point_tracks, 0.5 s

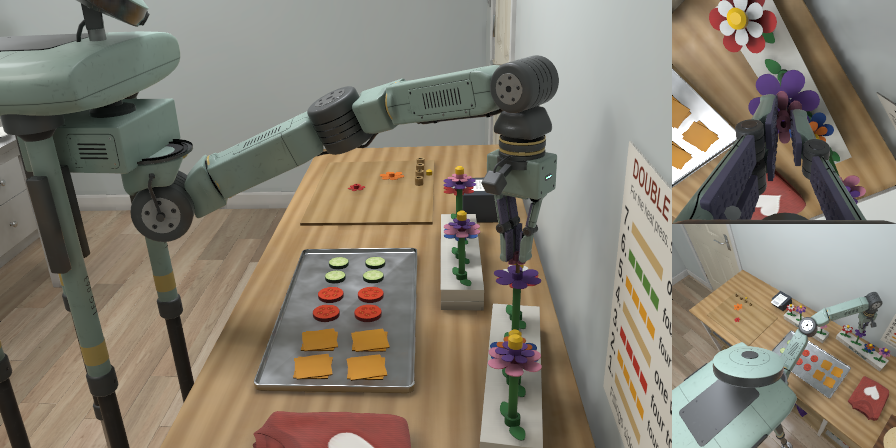R 272 36 1013, 7 92 39, 71 23 -66, 10. Base. Camera 1479, -7 -91 -40
0: (520.1, 170.9, 0.966)
1: (508.4, 244.5, 1.023)
2: (526.5, 249.6, 1.003)
base: (0.000, 0.000, 0.000)

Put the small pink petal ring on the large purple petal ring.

0: (520.4, 174.4, 0.968)
1: (508.9, 247.7, 1.025)
2: (526.4, 252.7, 1.005)
